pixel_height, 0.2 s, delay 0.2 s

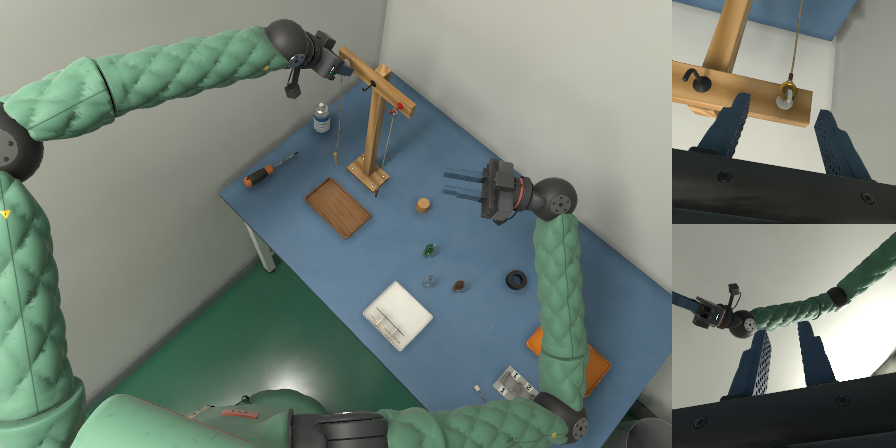R 234 828 438, -99 -5 16, -16 -1 -99, 26. L 13 841 748, 49 74 46, -69 0 72, 60. Camera 1338, 1 92 38, 100 -1 0

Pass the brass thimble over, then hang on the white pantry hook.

R448181510500500500500 L327050556500500500500
